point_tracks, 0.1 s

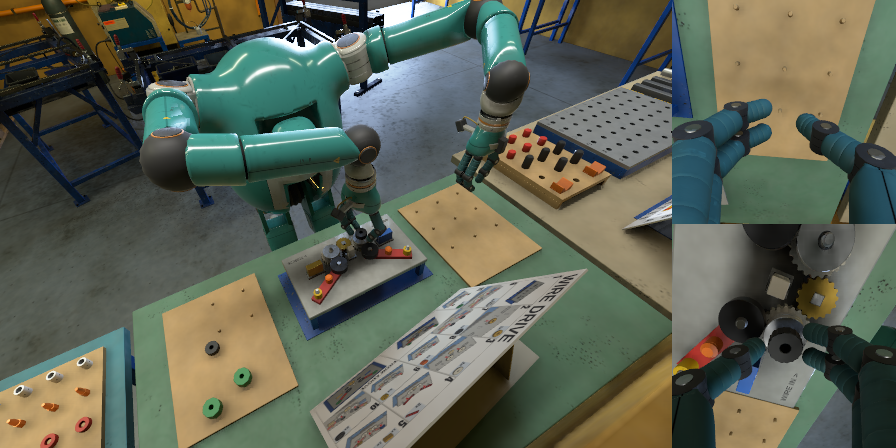R 60 18 714, 7 67 74, -77 -43 47, 30, tips 0 -24 146, 12 23 146, -12 23 146. L 332 -105 737, 8 67 74, 86 -42 29, 19, tips 0 19 145, 12 -18 147, -12 -18 147. Base. Camera 650, -7 -67 -74
0: (359.9, 192.5, 0.625)
1: (369.5, 235.6, 0.702)
2: (352.0, 226.0, 0.726)
3: (0.000, -0.024, 0.146)
4: (0.012, 0.023, 0.146)
5: (-0.012, 0.023, 0.146)
10: (487.3, 135.6, 0.649)
11: (478.9, 176.4, 0.743)
12: (467.0, 182.6, 0.732)
13: (0.000, 0.019, 0.145)
14: (0.012, -0.018, 0.147)
15: (-0.012, -0.018, 0.147)
base: (0.000, 0.000, 0.000)

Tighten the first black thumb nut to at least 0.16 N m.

0: (360.0, 192.2, 0.626)
1: (371.8, 231.3, 0.710)
2: (350.5, 229.6, 0.719)
3: (0.000, -0.024, 0.145)
4: (0.012, 0.022, 0.146)
10: (487.4, 135.6, 0.649)
11: (479.0, 176.4, 0.743)
12: (467.0, 182.6, 0.731)
13: (0.000, 0.018, 0.145)
14: (0.012, -0.017, 0.147)
